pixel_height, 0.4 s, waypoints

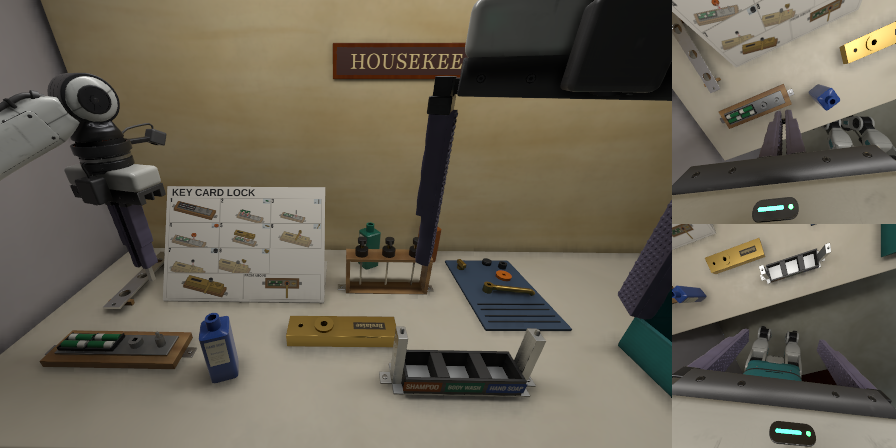R 140 127 178, 0 100 0, 90 0 -43, 128. L -337 282 419, 0 100 1, 97 0 -26, 7. Base. Camera 520, 0 45 89, 100 0 0

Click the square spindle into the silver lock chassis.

R521266393500500500500 L145258238500500500493 B498500506
